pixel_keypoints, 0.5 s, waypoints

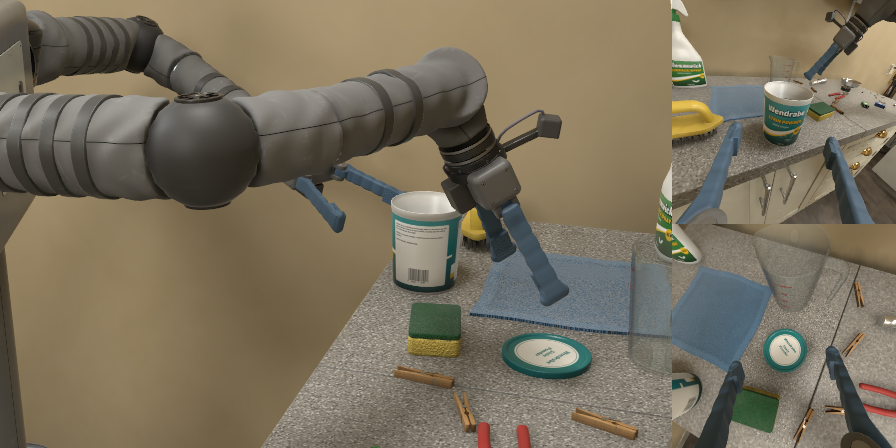R 228 55 1204, 44 80 41, 26 32 -91, 124. L 52 -21 1525, 66 50 -55, -72 23 -66, 124. Camera 575, 1 -94 -33

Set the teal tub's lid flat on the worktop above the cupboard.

done
